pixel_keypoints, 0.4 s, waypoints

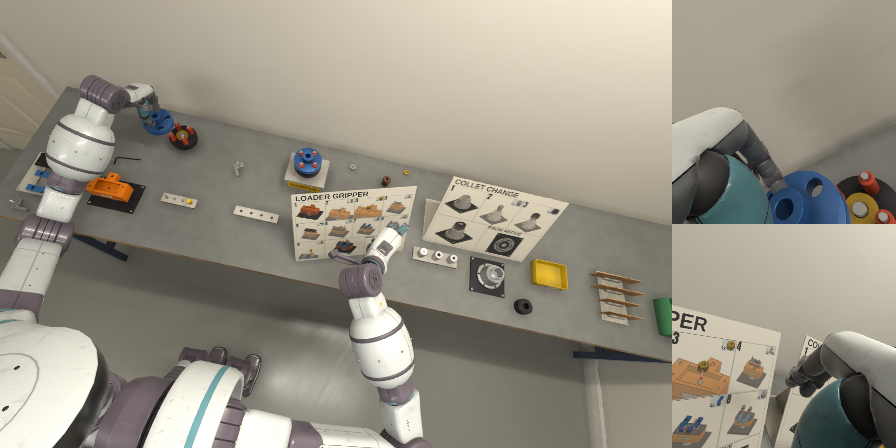R 149 62 988, 12 10 99, 67 -74 -1, 119, tips 21 -14 152, 30 130 154, 6 130 155. L -664 -396 1142, -13 35 93, -5 93 -36, 21, tips 21 -29 153, 23 -83 154, 9 -56 79. Base. Camera 1169, 11 -35 -93

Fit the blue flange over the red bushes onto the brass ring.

R547525499531552499561503499t500500500i500500500m500500500 L305300500319342502321333497t503476494i504522493m500500500 B500500500
